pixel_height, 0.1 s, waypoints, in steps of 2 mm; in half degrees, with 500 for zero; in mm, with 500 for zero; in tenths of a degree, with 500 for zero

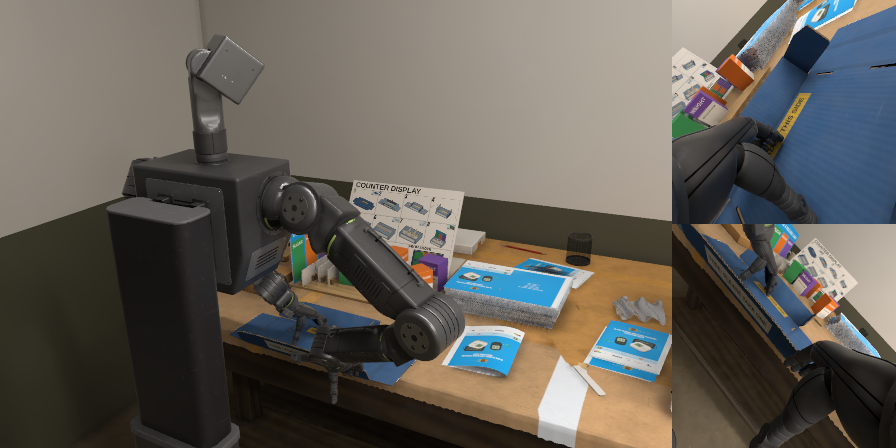R -17 824 1246, 2 100 9, 31 -9 95, 81, tips 13 -11 103, 18 88 105, 3 90 105, -11 90 102, -24 88 85. L -103 859 1533, 1 100 1, -85 1 -53, 81, tips 12 9 103, 17 -89 104, 2 -93 104, -11 -91 102, -24 -88 86. Base. Camera 1672, -1 33 95, 100 3 0

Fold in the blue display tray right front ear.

R354377420496500501500t500500500i500501500m500499499l500500500 L308339403499500501500t500500500i500501501m501503501r500501501l500500500 B500499500
